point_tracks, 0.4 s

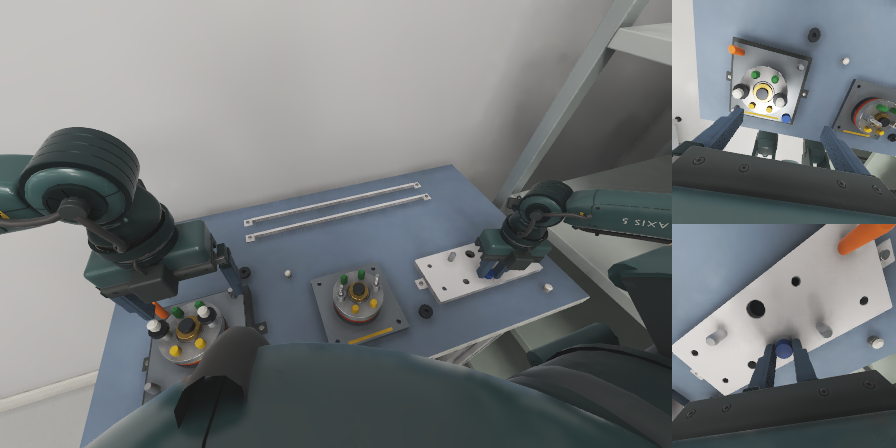R 339 106 584, -1 67 74, 100 3 -2, 23. L -198 102 368, 0 67 74, 95 -23 20, 107. Base. Camera 531, 0 -67 -74
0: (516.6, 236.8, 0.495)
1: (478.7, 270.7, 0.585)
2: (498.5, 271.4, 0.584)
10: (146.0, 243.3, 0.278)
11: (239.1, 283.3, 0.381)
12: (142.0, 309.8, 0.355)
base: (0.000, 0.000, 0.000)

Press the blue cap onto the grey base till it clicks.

0: (518.0, 234.6, 0.490)
1: (485.2, 269.3, 0.580)
2: (494.4, 269.6, 0.579)
10: (145.9, 243.3, 0.278)
11: (239.1, 283.3, 0.381)
12: (141.9, 309.8, 0.355)
